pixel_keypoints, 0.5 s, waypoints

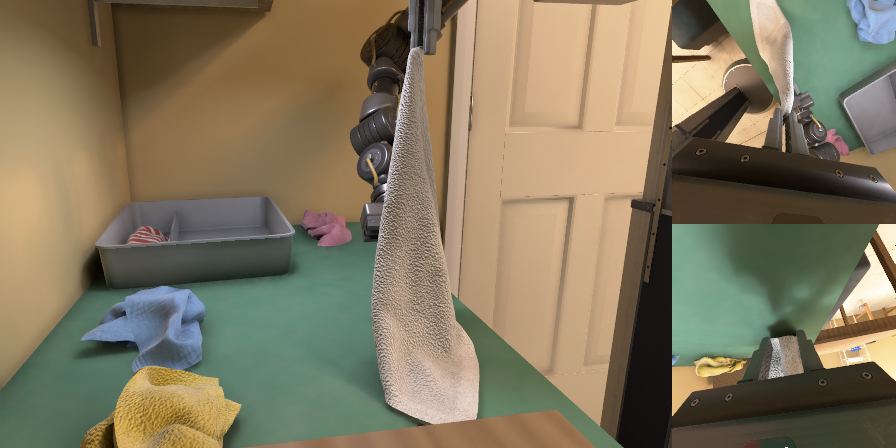R 112 75 739, 13 82 -55, 98 -4 17, 35. L 113 -230 629, 0 97 23, -82 -13 55, 6. Base. Camera 301, 0 -97 -24

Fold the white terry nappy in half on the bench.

R557476498563573503581572497 L590109500579234498593232502 B500500500
